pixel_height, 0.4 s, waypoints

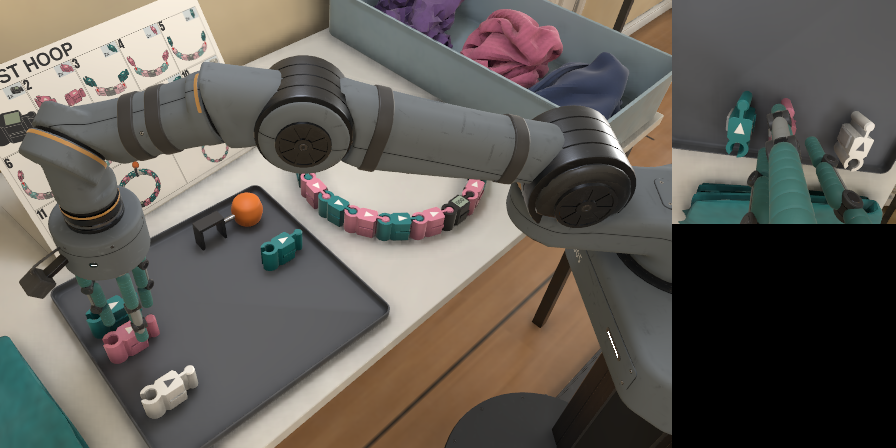R -254 697 477, -1 100 0, 100 1 9, 47. Base. Camera 766, 2 73 68, 100 -3 0

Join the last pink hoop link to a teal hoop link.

R133330032500500502500 B500500500
